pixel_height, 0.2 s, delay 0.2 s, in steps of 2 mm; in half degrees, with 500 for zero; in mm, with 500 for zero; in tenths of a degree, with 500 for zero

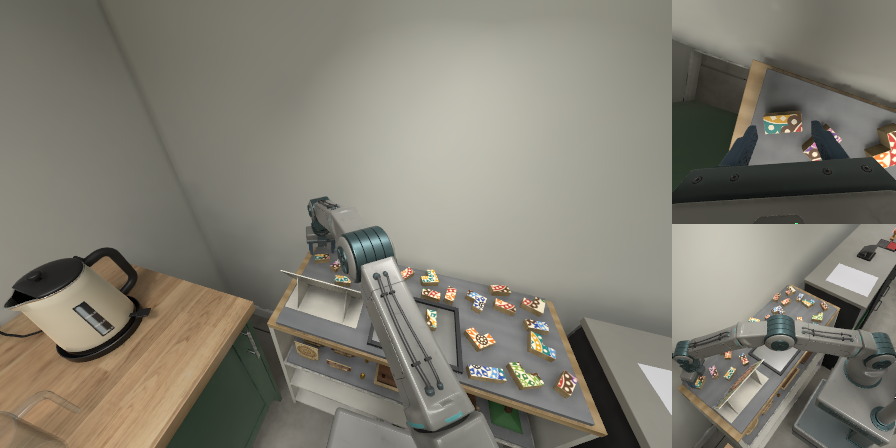R -54 680 687, -1 99 13, 100 0 10, 71. Base. Camera 1555, 0 62 78, 100 0 0

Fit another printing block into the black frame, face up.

R321251434500500500500 B500500500
